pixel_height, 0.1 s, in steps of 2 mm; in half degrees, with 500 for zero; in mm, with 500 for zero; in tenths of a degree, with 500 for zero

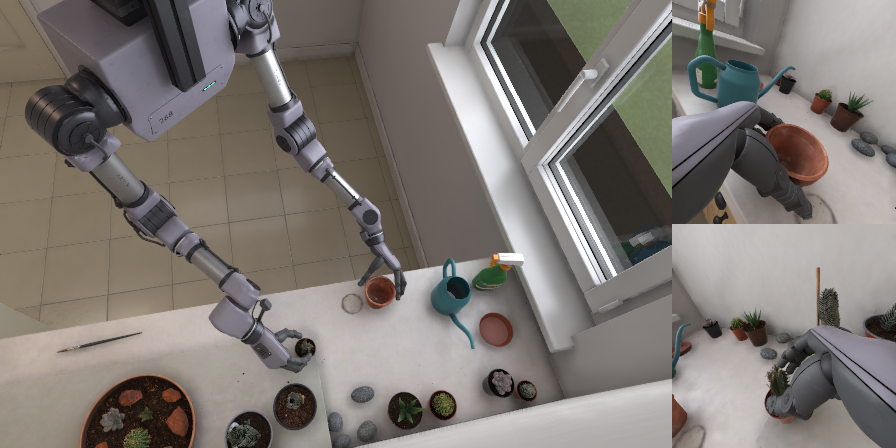R -6 1162 240, 66 71 26, 36 0 -93, 42, tips 15 18 125, 23 74 126, 5 74 125, -11 40 66, -27 38 60. L 220 1233 429, -26 57 -78, -95 0 32, 96, tips 15 12 123, 26 -106 124, 5 -106 125, -16 -106 122, -40 -102 103. Base. Camera 2114, 6 88 46, 100 -7 0

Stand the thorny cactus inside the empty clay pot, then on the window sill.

R302346474500500500497t500503500i500498499m500499500r500500500l500499499 L378290439500500500500i500500500m500500500r500500500 B500500500
